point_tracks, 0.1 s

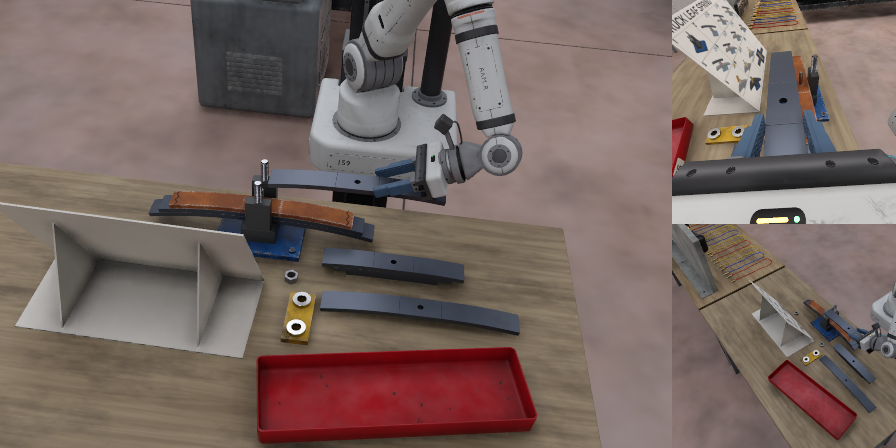R 85 -78 1356, -92 20 32, 12 -66 74, 45. Base. Camera 1059, 6 -74 -67
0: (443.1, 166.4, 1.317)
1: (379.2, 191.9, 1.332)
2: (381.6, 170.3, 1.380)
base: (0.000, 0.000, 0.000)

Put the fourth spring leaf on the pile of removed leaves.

0: (459.2, 190.7, 1.339)
1: (395.9, 212.9, 1.356)
2: (397.3, 194.3, 1.397)
